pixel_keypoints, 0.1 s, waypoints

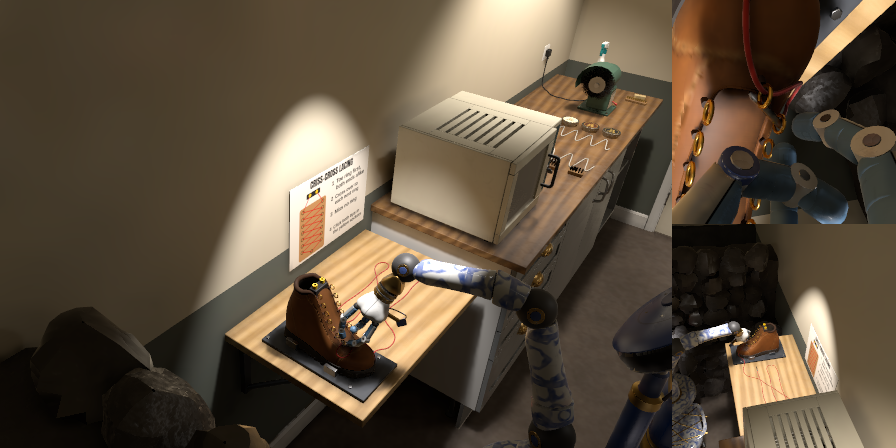R 35 301 1581, -57 76 32, -41 8 -91, 23, tips 0 28 102, 13 8 147, -13 8 147. Base. Camera 2038, 5 -84 -54

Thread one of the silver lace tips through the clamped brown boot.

R541625497517665503508671500t500500499i500500500m500500499 B500500500
